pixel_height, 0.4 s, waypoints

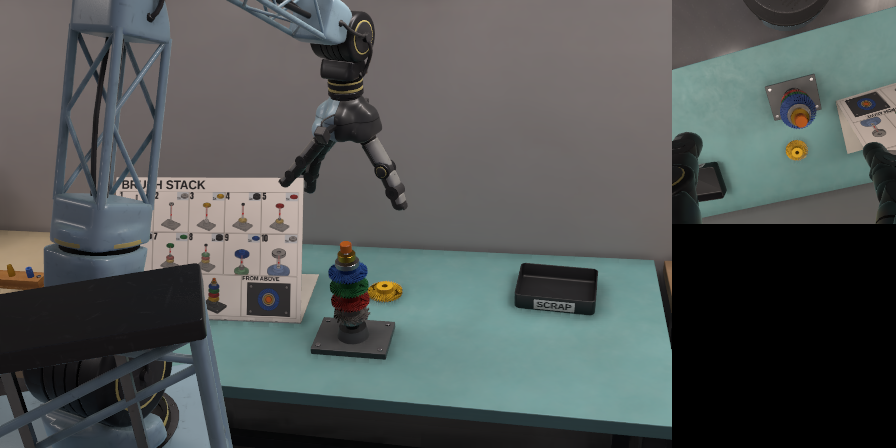R -22 632 1321, -1 100 -2, -86 0 51, 152, tips 0 -93 176, 30 123 159, 0 90 178, -30 123 159. Camera 975, -4 47 88, 100 8 0

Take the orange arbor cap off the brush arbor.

R339183349503466499500t500502500i500502498m500498500r500502498
